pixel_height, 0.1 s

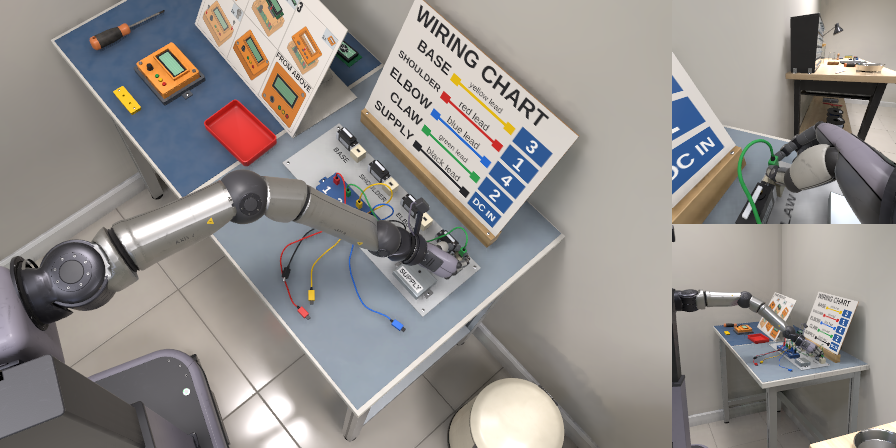R 283 1226 505, 59 64 49, 63 2 -78, 2, tips 13 29 104, 14 51 105, 6 37 56, -8 35 50. Base. Camera 1286, 2 91 42, 100 -2 0

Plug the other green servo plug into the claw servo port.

R460252057500501499498t501506498i501494498m500500499r499500500
